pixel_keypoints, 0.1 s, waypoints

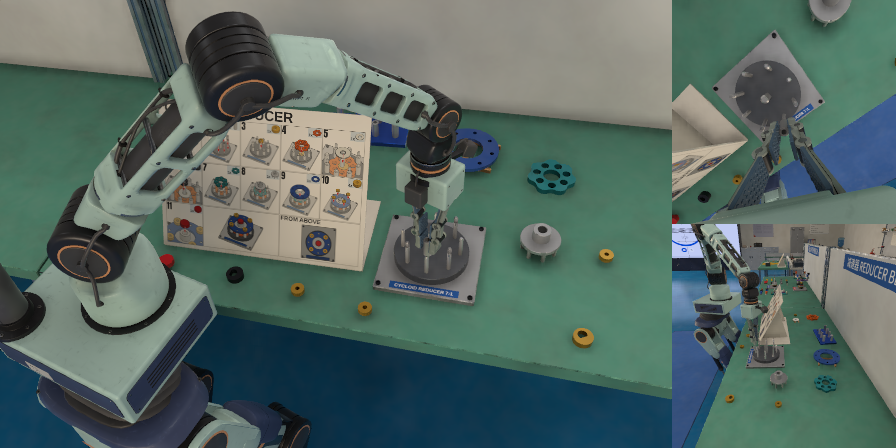R 164 27 1186, 8 68 73, 78 41 -47, 14. Base. Camera 1024, -8 -67 -74

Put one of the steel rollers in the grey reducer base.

R592456507586523503595531509
